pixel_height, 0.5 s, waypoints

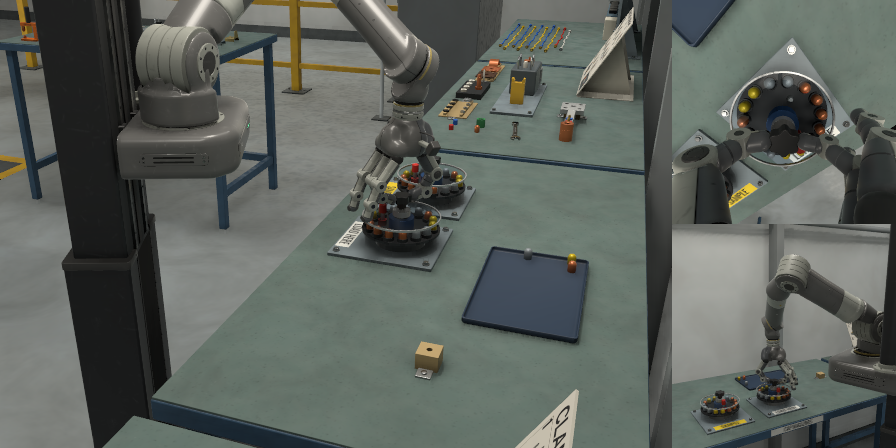R 132 567 1392, -3 100 -1, -90 -3 -43, 30, tips 0 -27 157, 30 95 176, 0 26 159, -30 95 176. Base. Camera 666, 0 41 91, 100 0 0

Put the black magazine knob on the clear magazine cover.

R401200097500499500518t500490501i500516492m500509500r500517491 B500500500
